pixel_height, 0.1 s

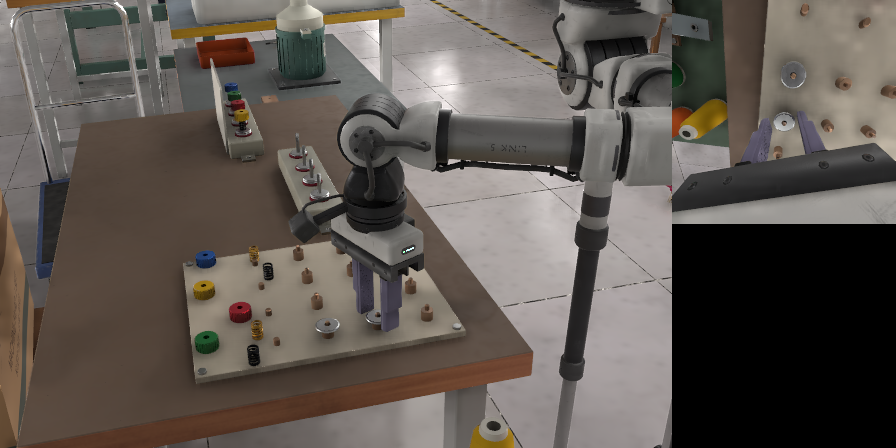R 26 503 750, 0 100 0, -58 0 81, 36. Base. Camera 527, -2 46 89, 100 4 0

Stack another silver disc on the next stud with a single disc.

R376309024500500500486 B500500500
